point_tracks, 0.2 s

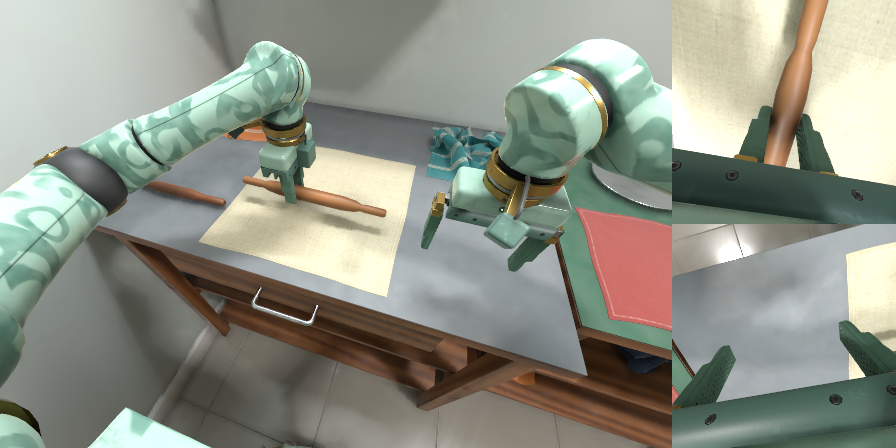R 192 37 379, 0 64 77, -95 -24 20, 110. L -82 -66 526, 0 64 76, 32 -72 61, 27. Base. Head 18 50. Camera 1188, 0 -64 -77
0: (511.9, 185.9, 0.287)
1: (518.4, 261.1, 0.366)
2: (422.8, 237.6, 0.392)
10: (285.1, 135.9, 0.434)
11: (298.5, 182.5, 0.541)
12: (288.5, 197.9, 0.512)
base: (0.000, 0.000, 0.000)
head: (0.316, 0.872)

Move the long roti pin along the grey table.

0: (511.9, 186.0, 0.287)
1: (518.4, 261.2, 0.366)
2: (422.7, 237.6, 0.392)
10: (288.8, 138.1, 0.443)
11: (298.9, 187.5, 0.541)
12: (294.7, 194.1, 0.529)
